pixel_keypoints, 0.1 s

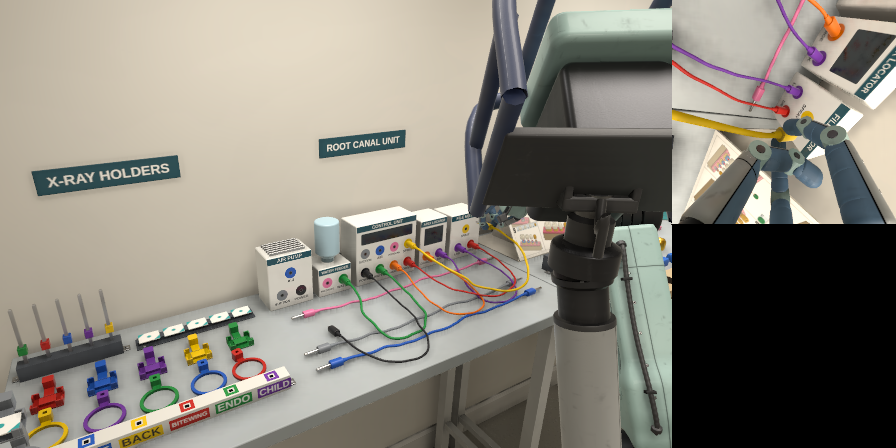R 409 4 1178, -26 58 77, -40 -79 46, 20, tips 0 29 102, 11 1 144, -14 0 145. Base. Camera 553, -2 -93 -36

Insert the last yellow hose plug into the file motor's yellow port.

R676461502653509505647497499t500500500i480498489m522497488 B500500500
